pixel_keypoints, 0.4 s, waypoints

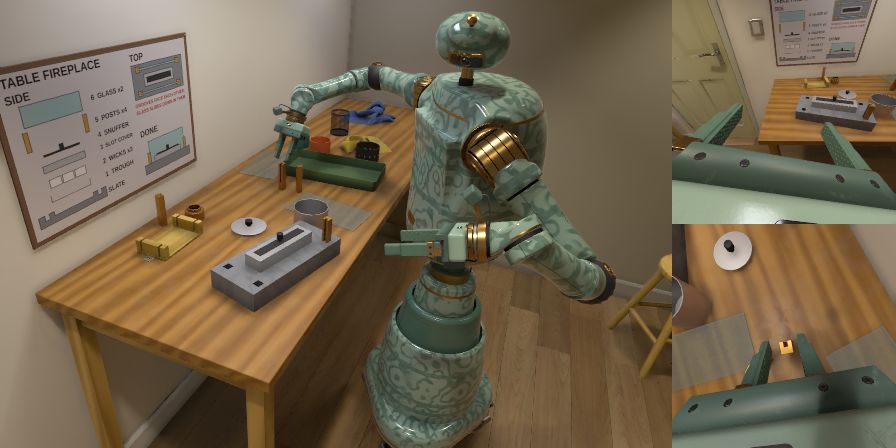R -182 -229 1652, -33 94 7, -82 -33 46, 36. L 116 33 879, -93 3 36, 35 -17 92, 110. Base. Camera 761, 6 -86 -50

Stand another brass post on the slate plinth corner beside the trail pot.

R458362510451414511441409508 L630524500 B500500500
